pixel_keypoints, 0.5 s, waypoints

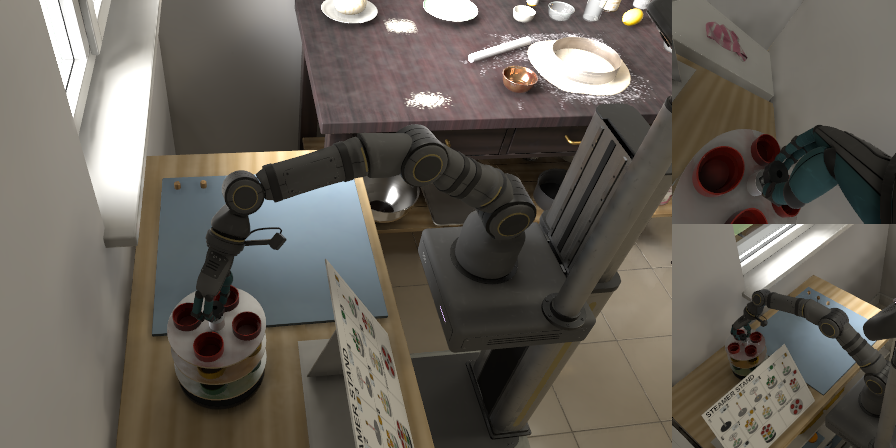R -210 147 1061, -9 69 72, -48 60 -64, 27, tips 13 18 105, 18 57 105, 4 58 105. Base. Camera 1095, 8 -69 -72

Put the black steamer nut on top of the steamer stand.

R376565505386621500372636512t501509498i500494498m500496499 B500500500
